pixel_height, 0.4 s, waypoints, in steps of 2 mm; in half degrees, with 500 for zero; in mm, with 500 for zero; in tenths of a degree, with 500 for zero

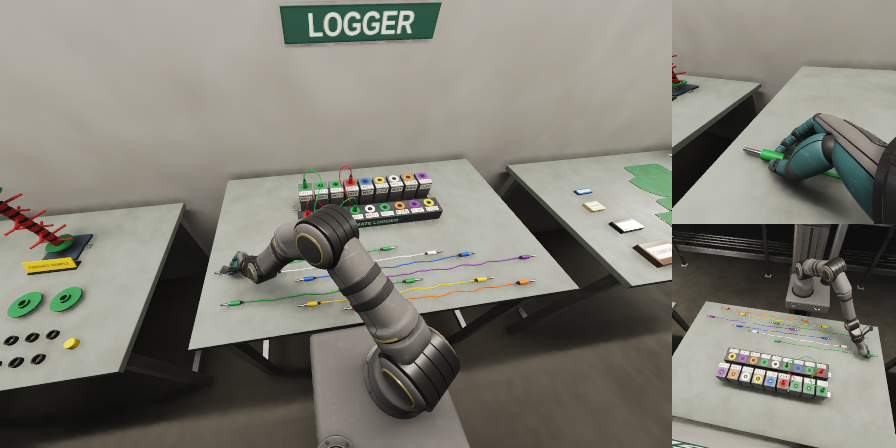R -351 685 369, -69 70 -18, -15 10 98, 1, tips 13 30 104, 15 51 105, 6 37 54. Base. Camera 1546, 0 77 64, 100 0 0

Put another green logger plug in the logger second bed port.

R235256455509492489499t501506498i500493498m500501499 B500500500
